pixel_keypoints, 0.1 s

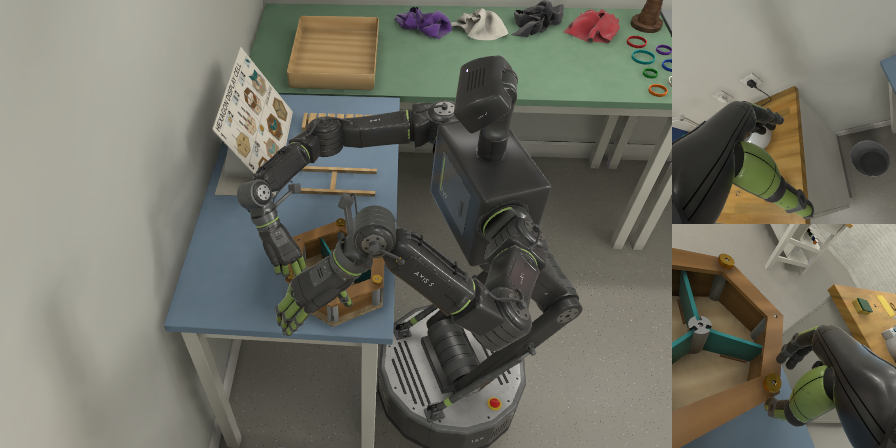R -113 114 1549, 4 67 74, 60 58 -55, 44, tips 15 17 125, 24 76 125, 6 77 125, -10 40 66, -22 39 60. L -36 154 1099, 4 66 75, 97 -22 14, 96, tips 15 12 123, 21 -106 124, 4 -106 125, -13 -107 122, -28 -104 102. Base. Camera 2207, -3 -67 -75

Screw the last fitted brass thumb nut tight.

R450524505448558505462582505t500500500i500501500m500500500r499500500l500500500 L474565500 B500500500
